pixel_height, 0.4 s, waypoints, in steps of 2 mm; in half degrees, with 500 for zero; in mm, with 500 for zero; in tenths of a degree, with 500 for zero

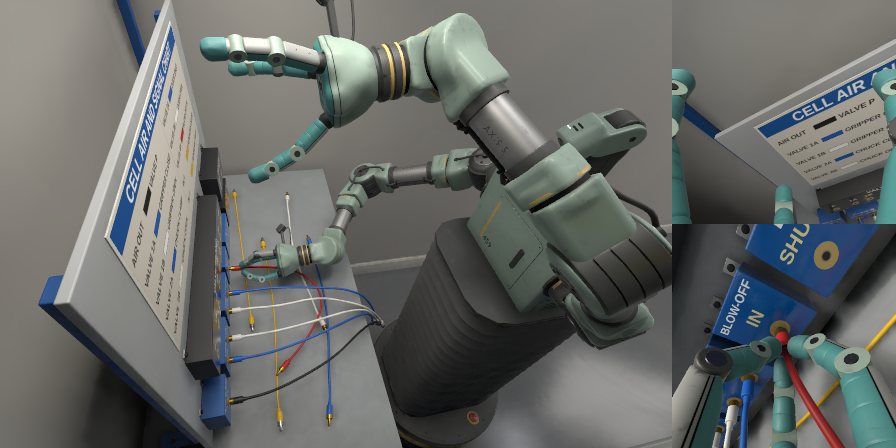R -188 811 558, -97 12 -21, 12 99 2, 8, tips 0 -11 147, 11 6 147, -11 6 146. L -89 196 352, -96 17 -20, -20 0 98, 142, tips 0 82 147, 71 -41 147, -71 -41 147. Base. Camera 1732, 6 74 67, 100 -8 0

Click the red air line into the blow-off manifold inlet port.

R245266460500500500502t500524486i471484479m528484480 L240100768500500500500 B500500500
